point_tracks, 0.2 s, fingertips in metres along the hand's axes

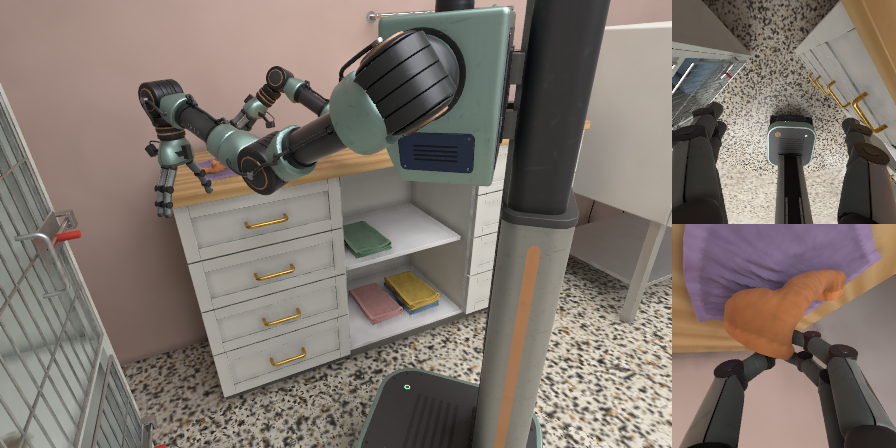R -331 -290 1259, -69 64 34, -30 17 -94, 0, tips 0 -7 146, 12 10 146, -12 4 146. L -357 -61 931, 7 90 44, 40 -43 81, 126, tips 0 75 145, 12 -74 147, -12 -74 147. Camera 1249, -7 -90 -44
0: (256.4, 106.6, 1.218)
1: (235.0, 134.0, 1.268)
2: (231.7, 133.7, 1.250)
3 thumb: (0.000, -0.007, 0.146)
4 index: (0.012, 0.010, 0.146)
5 middle: (-0.012, 0.004, 0.146)
10: (174.3, 148.7, 0.879)
11: (207.0, 187.0, 0.991)
12: (163.7, 209.7, 0.872)
13 thumb: (0.000, 0.075, 0.145)
14 index: (0.012, -0.074, 0.147)
15 middle: (-0.012, -0.074, 0.147)

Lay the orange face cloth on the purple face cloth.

0: (265.1, 103.8, 1.190)
1: (245.6, 132.2, 1.251)
2: (241.8, 132.2, 1.233)
3 thumb: (0.000, 0.022, 0.125)
4 index: (0.012, -0.013, 0.134)
5 middle: (-0.012, -0.018, 0.133)
10: (174.4, 148.6, 0.878)
11: (207.1, 186.9, 0.990)
12: (163.8, 209.6, 0.872)
